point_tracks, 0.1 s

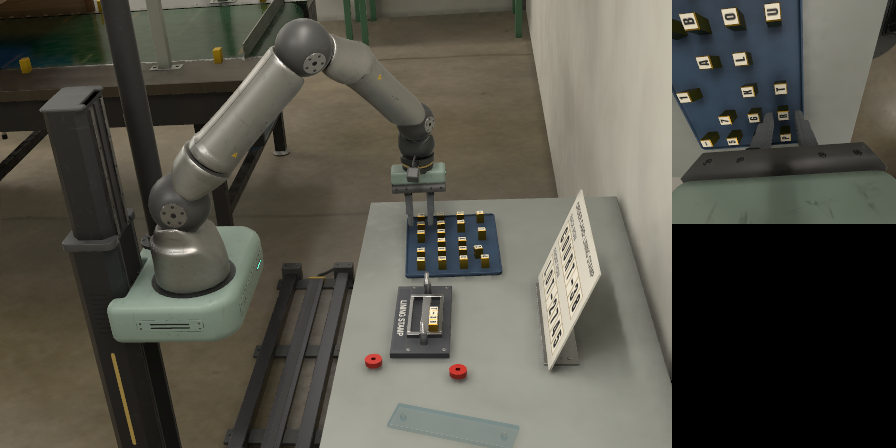R 180 -10 2029, 9 88 46, -99 4 11, 30. Base. Camera 977, -9 -88 -46
0: (416.9, 166.7, 1.974)
1: (431.5, 217.6, 2.026)
2: (407.9, 218.6, 2.032)
base: (0.000, 0.000, 0.000)

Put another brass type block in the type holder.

0: (417.0, 169.1, 1.976)
1: (431.6, 219.8, 2.028)
2: (408.1, 220.8, 2.034)
